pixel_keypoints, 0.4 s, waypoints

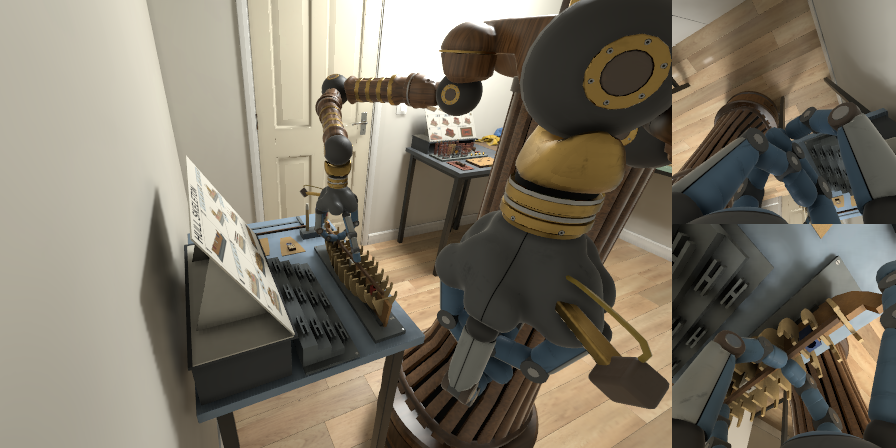R 3 49 1010, -1 90 44, 90 -18 39, 0, tips 0 -9 163, 130 0 169, 0 10 163, -130 0 169. L 149 154 329, -3 87 49, -73 31 -61, 4, tips 0 16 165, -25 0 113, -1 -7 177, 15 0 151. Base. Camera 645, 4 -87 -49

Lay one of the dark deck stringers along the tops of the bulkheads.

R498460497496517488502515487t500510492i494500504m500486489r506500504 L679584501638733496650708504t500501502i499500501m500499499r502500498 B500500500
